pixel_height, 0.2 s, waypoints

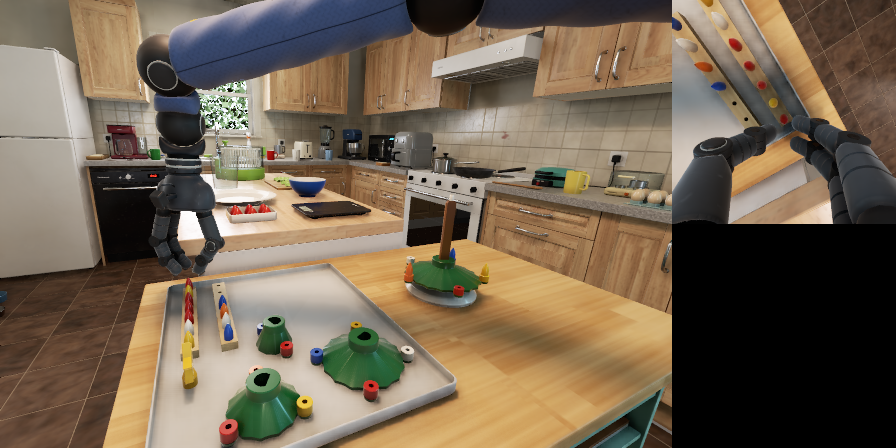R -283 246 577, -3 100 -1, -98 -3 19, 17, tips 0 -21 176, 15 19 178, -15 19 178. Base. Camera 318, 1 26 97, 100 -3 0

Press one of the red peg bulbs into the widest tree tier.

R189264067500500500499t500501499i500501500m500500500 B500500500
